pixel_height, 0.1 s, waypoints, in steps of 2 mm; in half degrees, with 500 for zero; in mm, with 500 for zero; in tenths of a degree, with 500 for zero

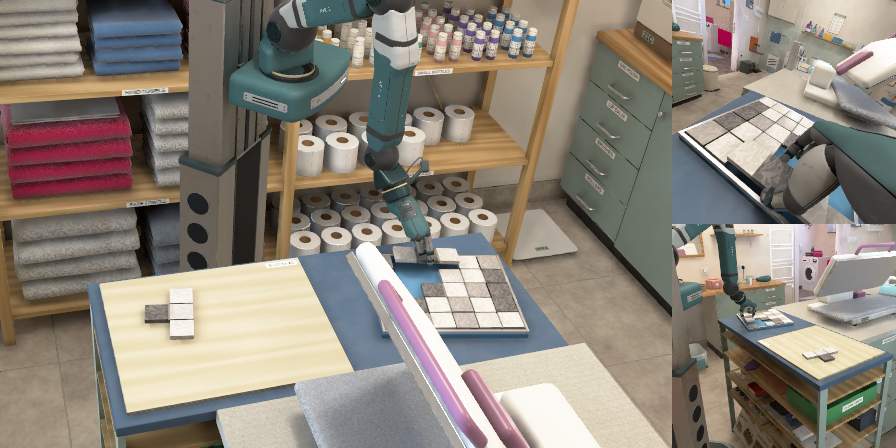R 313 1190 1627, 37 93 9, 25 0 -97, 26, tips 17 18 124, 15 74 126, 6 45 62. Base. Camera 2099, 6 57 82, 100 -10 0

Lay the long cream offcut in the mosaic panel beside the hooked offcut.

R424256447500500500484t502520496i502481496m500500501 B500500500
